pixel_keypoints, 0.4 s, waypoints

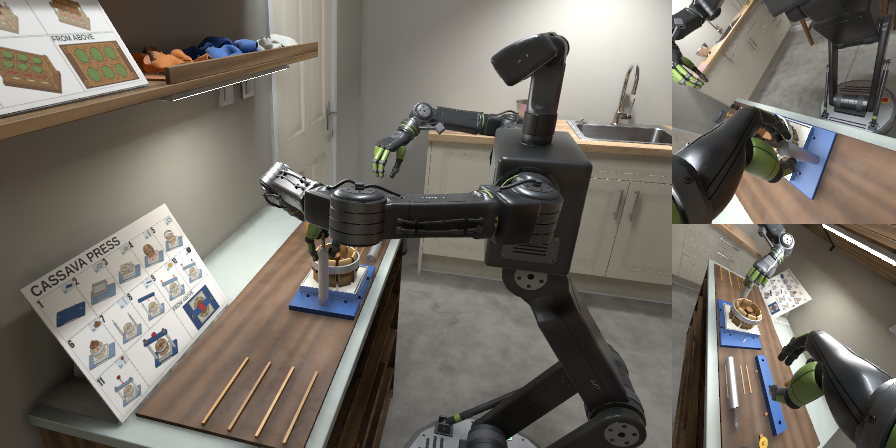R 156 -155 1483, -22 94 24, -75 -1 -66, 40, tips 15 19 124, 23 75 125, 7 75 125, -10 40 66, -21 40 59. L -30 70 1145, -1 92 39, -81 22 -55, 29, tips 15 -25 124, 24 -69 125, 7 -69 125, -10 -41 66, -21 -39 60. Base. Camera 699, 0 -91 -40

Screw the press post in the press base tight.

R559366500555425498543422503t500500500i500501500r500500500l500500499 L486472501485548496488536506t500500500i500499500m500500500l499500500 B500500500
